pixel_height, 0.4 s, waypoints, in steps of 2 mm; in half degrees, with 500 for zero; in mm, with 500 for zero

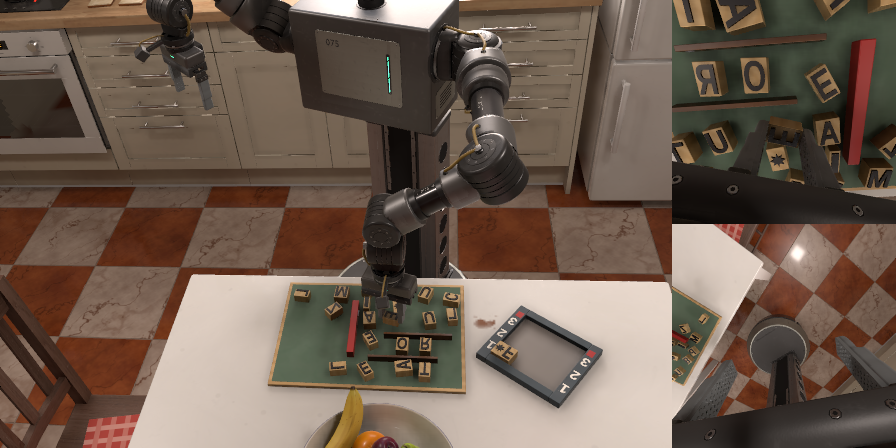R -407 808 1383, 0 100 0, -66 0 75, 110. L 2 1193 1024, 0 100 0, -91 0 41, 35. Camera 1999, -7 66 74, 99 10 0

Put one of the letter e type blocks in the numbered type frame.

R193093596 L404311414500484500494
